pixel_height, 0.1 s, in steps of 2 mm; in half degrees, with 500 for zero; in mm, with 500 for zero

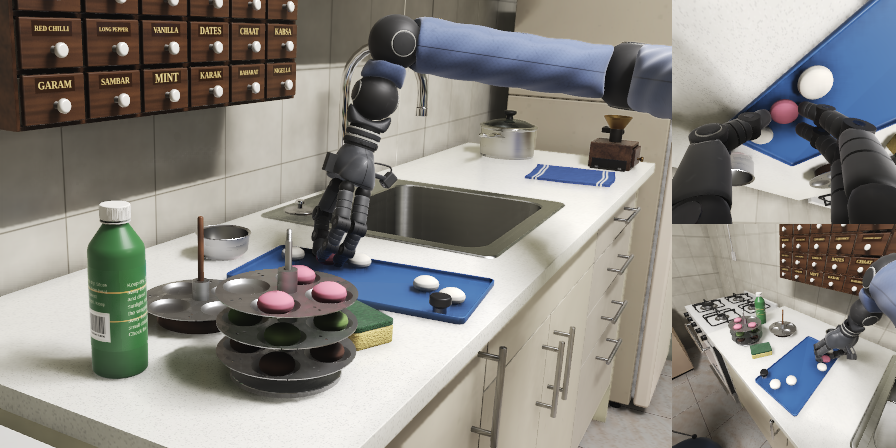R -2 367 1242, -27 94 -21, 38 -9 -92, 34, tips 0 -29 177, 15 27 179, -15 27 178. Camera 1307, 1 25 97, 100 -4 0

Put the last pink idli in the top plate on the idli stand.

R325247470500500500499t500500499i500498499m500501499
